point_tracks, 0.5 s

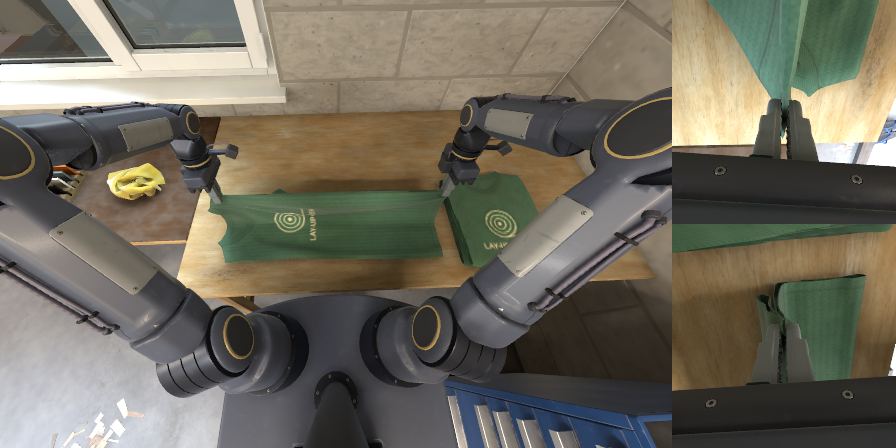R 310 -95 690, 0 60 80, 4 80 -60, 4. L -327 -73 678, 0 60 80, 5 80 -60, 5. Base. Head -2 61. Camera 1469, 0 -48 -87
0: (462.0, 154.4, 0.595)
1: (443.3, 186.6, 0.697)
2: (445.9, 192.6, 0.683)
10: (197.6, 161.8, 0.583)
11: (216.0, 199.8, 0.671)
12: (218.2, 193.3, 0.686)
base: (0.000, 0.000, 0.000)
head: (-0.043, 1.063)

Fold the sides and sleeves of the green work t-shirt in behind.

0: (475.0, 156.5, 0.543)
1: (453.5, 192.9, 0.642)
2: (456.2, 198.2, 0.629)
10: (184.6, 164.6, 0.531)
11: (206.2, 206.0, 0.617)
12: (208.5, 200.4, 0.630)
